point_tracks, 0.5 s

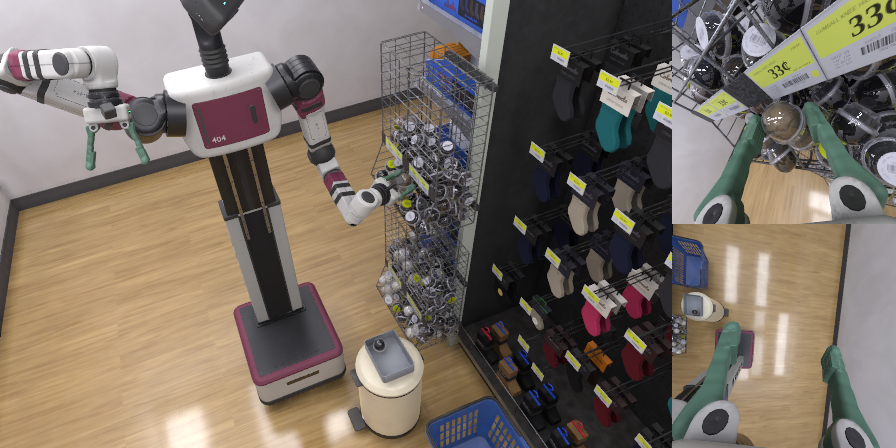R -483 -138 1094, 8 95 30, -98 13 -16, 100. L 217 -135 1591, 65 -36 67, 66 71 -26, 49. Camera 1990, -9 -72 -69
0: (105.2, 105.4, 1.058)
1: (145.2, 157.7, 1.104)
2: (88.4, 163.7, 1.084)
10: (380.5, 192.8, 1.510)
11: (409.8, 188.4, 1.582)
12: (395.1, 173.7, 1.600)

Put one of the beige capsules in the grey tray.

0: (105.1, 104.9, 1.059)
1: (145.0, 157.2, 1.105)
2: (88.2, 163.2, 1.085)
10: (372.0, 195.9, 1.476)
11: (401.9, 191.3, 1.548)
12: (387.9, 177.2, 1.565)
